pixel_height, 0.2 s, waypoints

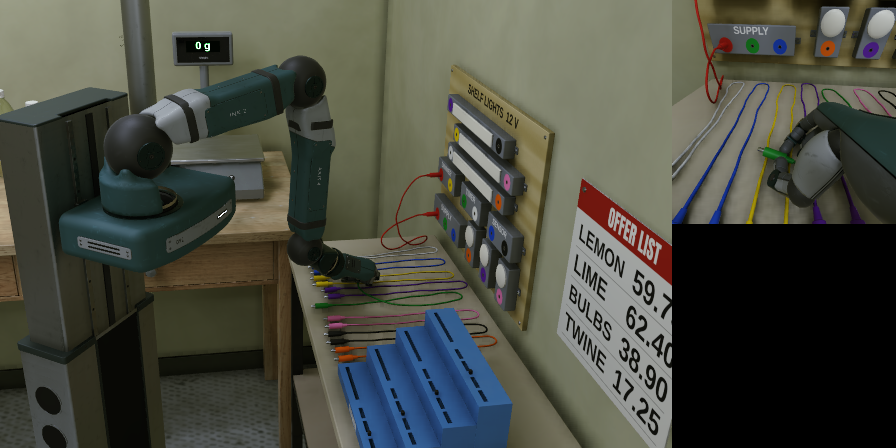R 73 855 1587, 5 77 63, 100 0 -7, 1, tips 18 34 106, 19 55 108, 7 45 63. Base. Camera 854, 1 41 91, 100 -2 0

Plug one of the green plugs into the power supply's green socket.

R359281000510505499499t500507496i502493496m500500500
